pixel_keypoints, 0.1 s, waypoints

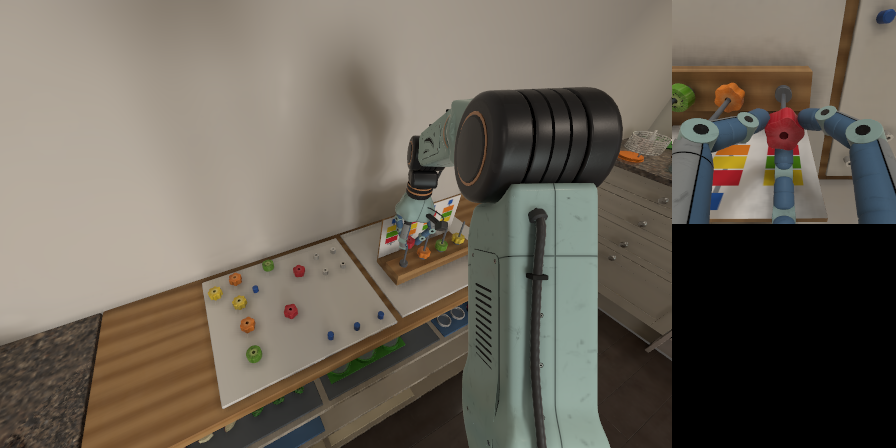R 196 44 758, 0 78 63, -100 -4 5, 29, tips 0 -23 146, 19 11 146, -19 11 146. Base. Head -27 39. Camera 662, 0 -77 -63

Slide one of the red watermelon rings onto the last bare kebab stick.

R578473509577527509564526508t500506498i494496497m506497497 B500500500
